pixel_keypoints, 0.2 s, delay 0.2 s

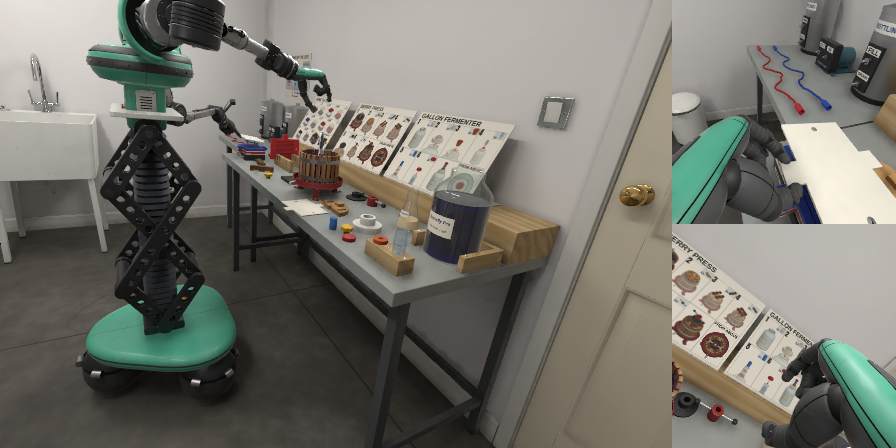R -49 -394 1137, 35 75 56, 80 -55 24, 32, tips 15 14 124, 15 79 125, 6 44 74, -10 40 66, -22 39 59. L -544 -495 1950, 50 62 60, 46 39 -80, 12, tips 17 -29 124, 17 -67 125, 7 -45 63, -10 -43 56, -22 -42 51. Base. Camera 1184, 10 -93 -35

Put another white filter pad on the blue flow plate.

R469263500478323501489313499t500499500i500501500m500500500r500500500l500500499 L387345502402370505402370498t503469488i503532486m500500500r500501500l500500500 B500500500
